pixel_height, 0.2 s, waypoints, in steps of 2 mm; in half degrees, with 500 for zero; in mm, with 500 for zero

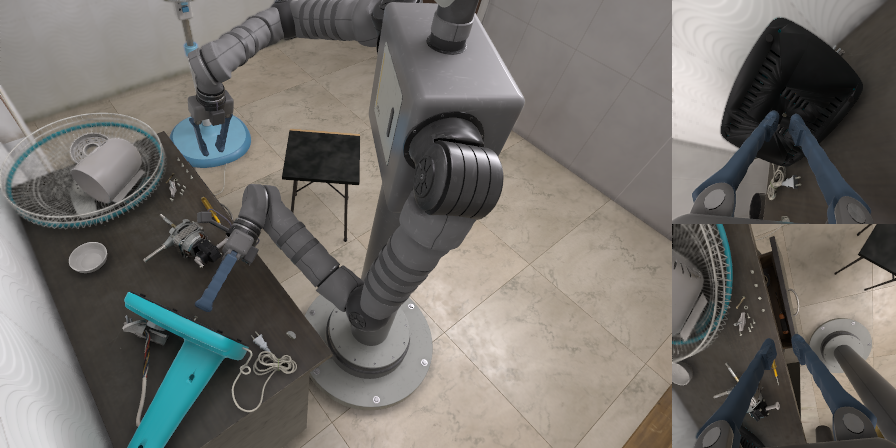R -278 788 856, -15 99 3, 83 11 55, 26. L -218 814 411, -39 30 -87, -27 86 42, 17. Camera 1675, 5 79 61, 100 -7 0

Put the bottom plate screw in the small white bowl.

R211146443500500500500 L202305429500500500497
